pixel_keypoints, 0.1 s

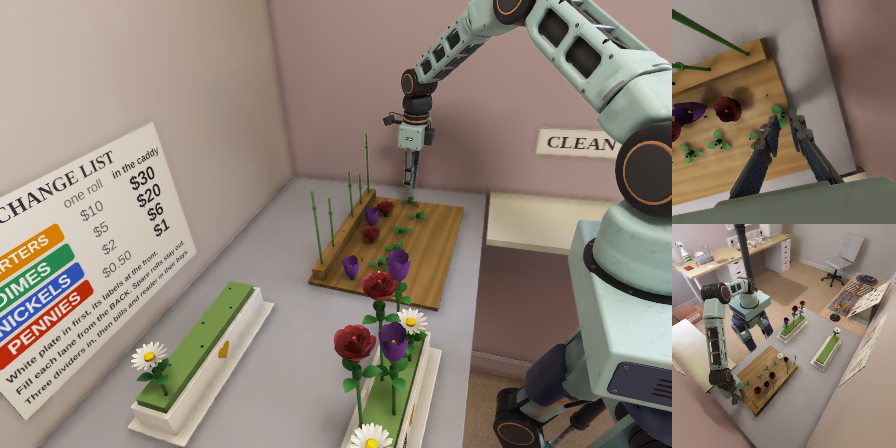R 207 -113 1139, 2 82 57, 43 -52 73, 19. Base. Camera 615, -8 -84 -54

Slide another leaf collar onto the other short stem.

R576387506 B500500500
